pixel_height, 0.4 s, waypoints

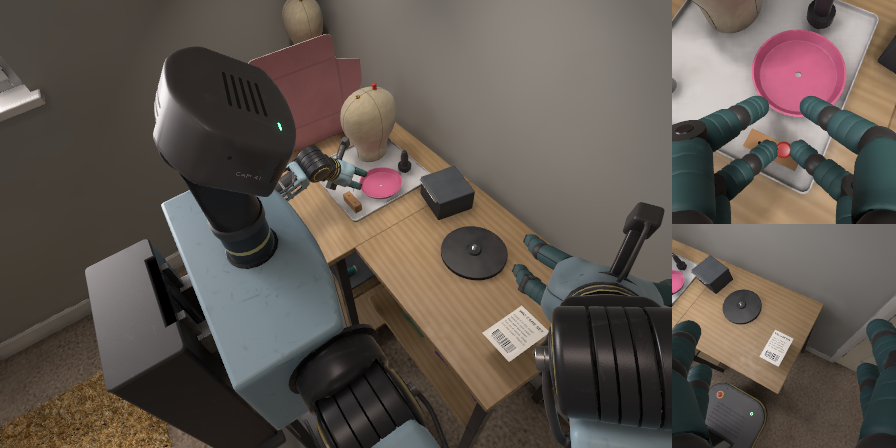R 215 405 227, 38 67 64, 85 1 -52, 112, tips 19 -66 131, 19 66 131, -19 66 131, -19 -66 131. L -65 813 841, 37 77 53, 83 -1 -56, 21, tips 19 19 131, 19 -18 131, -19 -12 129, -19 12 130. Base. Camera 934, -11 77 63, 99 14 0

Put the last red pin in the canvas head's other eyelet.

R589278529500500500500 L350119250500487500501t500500500i500500500m500517492r500483492 B500500500
